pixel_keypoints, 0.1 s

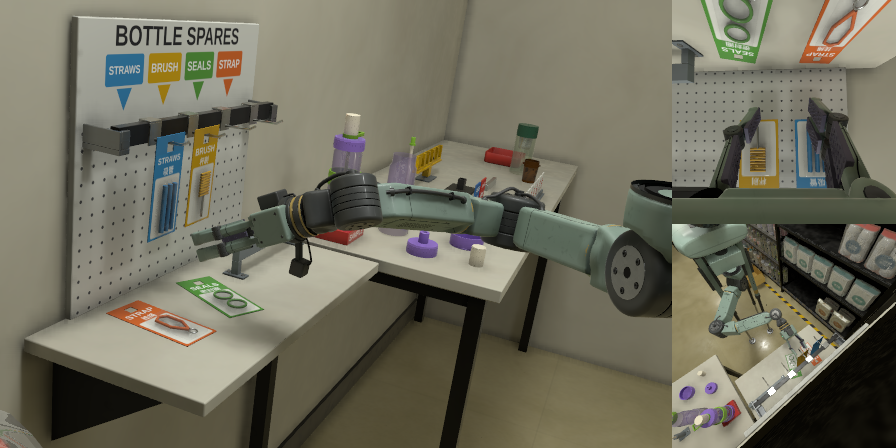R -183 25 1151, -86 23 46, -42 20 -89, 60. Base. Camera 508, 13 -95 -29

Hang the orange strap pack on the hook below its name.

R428488483389538486359555485 B500500500
